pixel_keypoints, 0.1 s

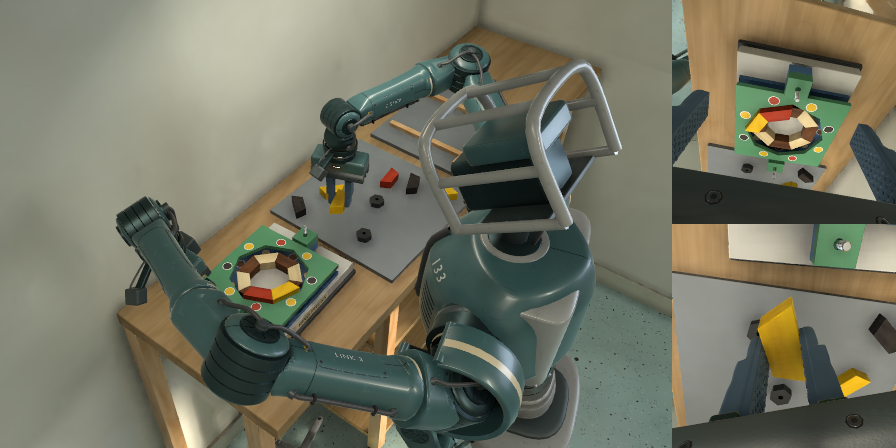R 8 -54 1453, 0 72 70, -95 -21 21, 25. L -240 108 1152, 17 53 83, -80 -42 43, 110. Base. Camera 1139, 0 -71 -70

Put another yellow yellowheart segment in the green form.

R477414476483481481473480475 L331542500331568500385621500 B500500500
